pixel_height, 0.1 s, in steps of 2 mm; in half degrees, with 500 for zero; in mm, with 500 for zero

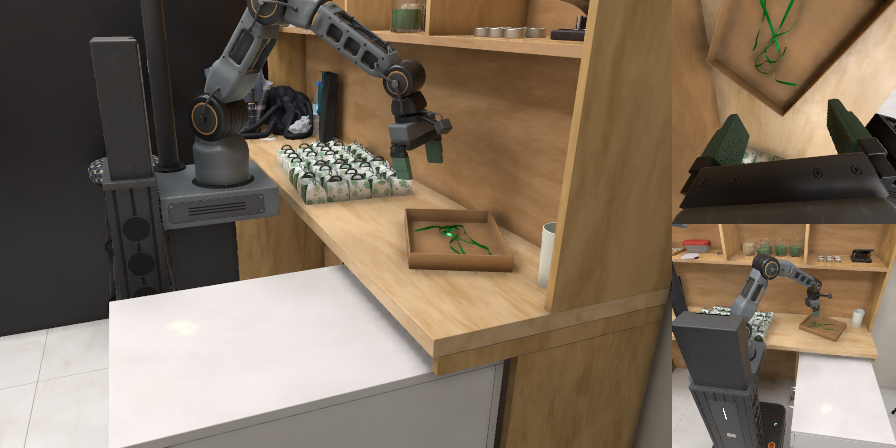R 182 304 1173, 22 98 2, -73 18 -66, 94. Camera 1326, 0 35 94, 100 0 0

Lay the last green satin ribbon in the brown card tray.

done
